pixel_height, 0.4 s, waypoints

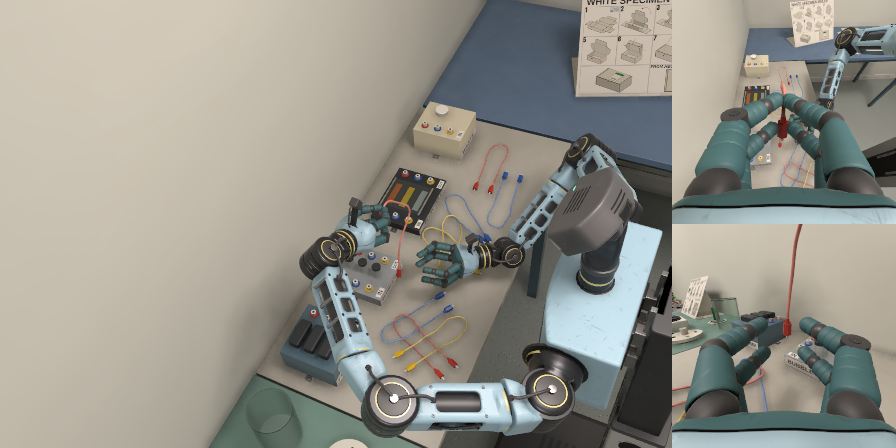R 21 1492 1056, -97 -14 -21, -21 2 98, 32, tips 19 -24 131, 19 24 131, -19 24 131, -19 -24 131. L -69 1205 990, 49 43 76, 84 -1 -54, 0, tips 18 5 131, 19 -8 133, -19 -13 131, -19 10 132. Base. Camera 1615, -10 77 63, 99 13 0

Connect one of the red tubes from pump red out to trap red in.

R418263128499494505487t500505499i500494499m500494499r500506499 L378217410t500493497i500514494m500510497r500489495 B500500500
